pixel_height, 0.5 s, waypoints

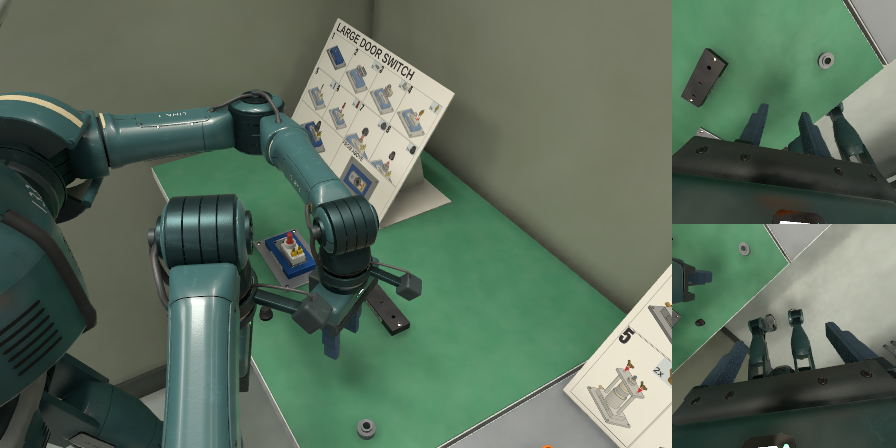R -98 493 316, 0 100 0, 6 0 -100, 110. L 14 622 479, -1 100 0, -52 0 -85, 44. Base. Camera 721, 1 65 76, 100 -1 0

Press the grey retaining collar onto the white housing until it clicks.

R235384229500500500500 L365404062500500500500 B501500500
